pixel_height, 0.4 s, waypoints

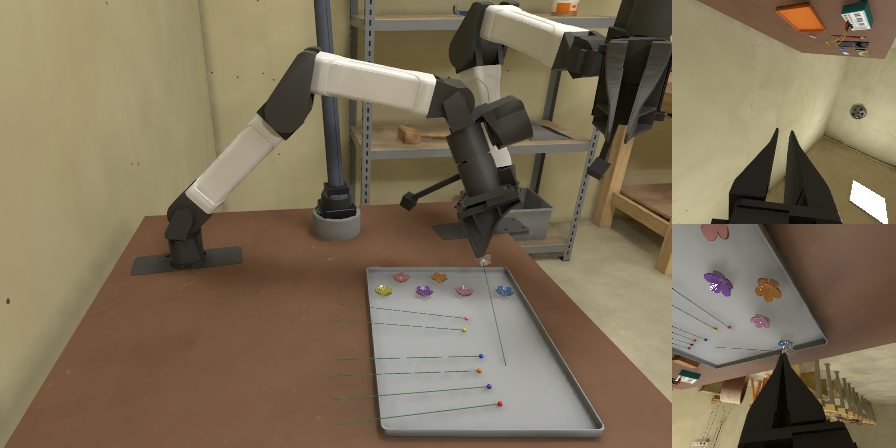R 233 380 688, 36 86 -35, 39 20 90, 1. L 325 147 540, -53 6 -85, 85 -3 -53, 15. Camera 449, 0 43 90, 100 0 0

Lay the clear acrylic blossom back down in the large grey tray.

R476255055492498506499 L617134302
